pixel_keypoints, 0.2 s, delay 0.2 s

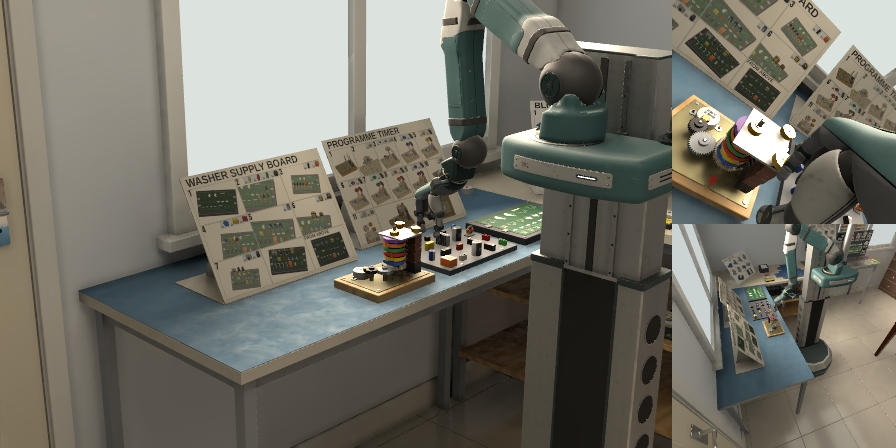R 213 13 2274, 0 95 31, -55 -25 80, 19, tips 15 21 124, 15 67 125, 6 43 74. Base. Camera 1625, -1 -95 -31

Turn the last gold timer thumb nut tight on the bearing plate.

R582433499587511498575505500t500500500i501506501m500500500 B500500500
